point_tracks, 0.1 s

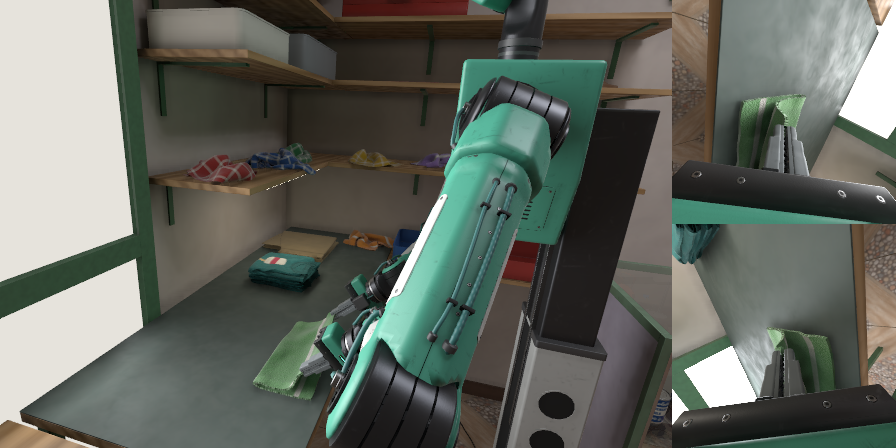R 2 246 1025, -78 53 33, 56 83 -3, 3. L -60 308 793, -75 50 43, -61 -78 -13, 2. Base. Camera 1387, 5 -96 -28
0: (371.0, 291.9, 0.986)
1: (333.3, 308.9, 1.026)
2: (337.9, 315.8, 1.025)
10: (349.7, 347.1, 0.741)
11: (303.5, 363.4, 0.792)
12: (310.0, 371.1, 0.795)
base: (0.000, 0.000, 0.000)

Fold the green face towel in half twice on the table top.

0: (372.1, 293.7, 0.985)
1: (334.3, 310.5, 1.025)
2: (339.0, 317.6, 1.025)
10: (351.8, 349.5, 0.742)
11: (305.3, 365.4, 0.793)
12: (312.0, 373.5, 0.796)
